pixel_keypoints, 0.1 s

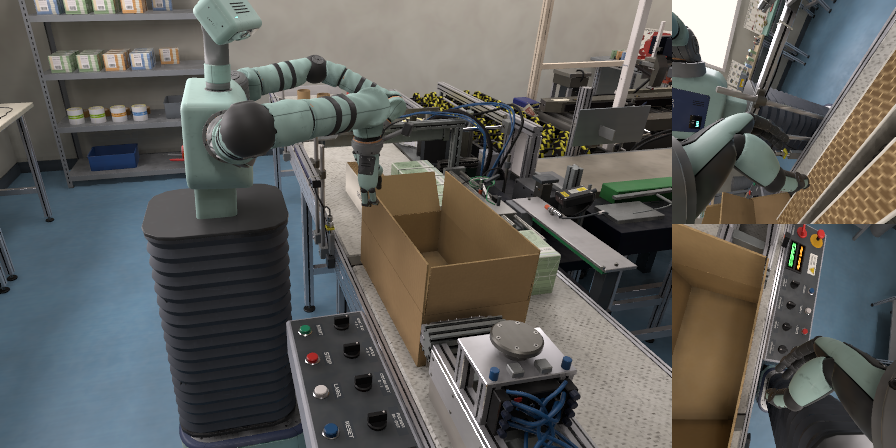R 91 -69 1110, 25 41 88, -29 90 -33, 24, tips 12 21 104, 18 58 105, 3 58 105. L 109 -219 1685, 8 99 13, 97 -10 20, 50, tips 13 -8 105, 18 -71 106, 3 -71 105. Base. Camera 780, 0 -89 -46

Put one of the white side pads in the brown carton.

R529412500542442499536464501t500500500m501500500 L527363509542414510519417508t500502500i500500500m500499500
